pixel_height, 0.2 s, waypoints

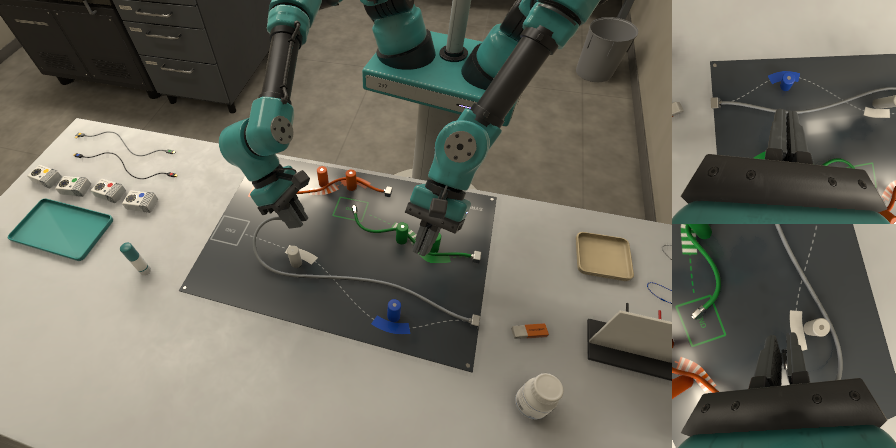R -139 724 551, 41 83 -38, -46 -17 -87, 11. L 107 669 434, -35 75 -56, -85 0 53, 2. Camera 801, -6 80 59, 100 8 0

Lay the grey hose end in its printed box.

R291219092491488510489 L421247129500500500504
